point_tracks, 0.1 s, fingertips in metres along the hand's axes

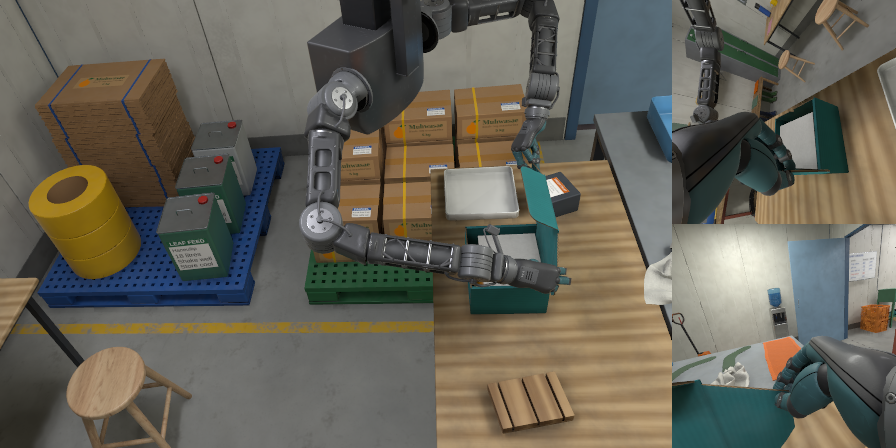R 513 116 1368, 65 11 75, 72 21 -66, 0, tips 15 42 123, 23 55 125, 7 59 125, -10 41 58. L 554 -156 1639, 43 85 29, 83 -51 25, 2, tips 15 -39 124, 23 -51 124, 6 -60 126, -10 -42 56. Base. Camera 2227, -15 -70 -69
0: (534.3, 270.0, 1.277)
1: (550.4, 271.4, 1.374)
2: (558.7, 273.7, 1.361)
3 thumb: (0.015, 0.042, 0.123)
4 index: (0.023, 0.055, 0.125)
5 middle: (0.007, 0.059, 0.125)
6 ring: (-0.010, 0.041, 0.058)
10: (517.9, 128.8, 1.605)
11: (535.5, 165.5, 1.642)
12: (529.8, 169.2, 1.637)
13 thumb: (0.015, -0.039, 0.124)
14 index: (0.023, -0.051, 0.124)
15 middle: (0.006, -0.060, 0.126)
16 ring: (-0.010, -0.042, 0.056)
base: (0.000, 0.000, 0.000)

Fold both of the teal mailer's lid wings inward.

0: (519.2, 267.9, 1.291)
1: (538.8, 270.2, 1.384)
2: (546.7, 273.2, 1.370)
3 thumb: (0.016, 0.053, 0.119)
4 index: (0.022, 0.049, 0.123)
5 middle: (0.006, 0.053, 0.122)
6 ring: (-0.010, 0.042, 0.057)
10: (509.3, 131.7, 1.602)
11: (526.2, 168.2, 1.643)
12: (521.6, 171.7, 1.635)
13 thumb: (0.016, -0.052, 0.119)
14 index: (0.023, -0.048, 0.123)
15 middle: (0.006, -0.050, 0.121)
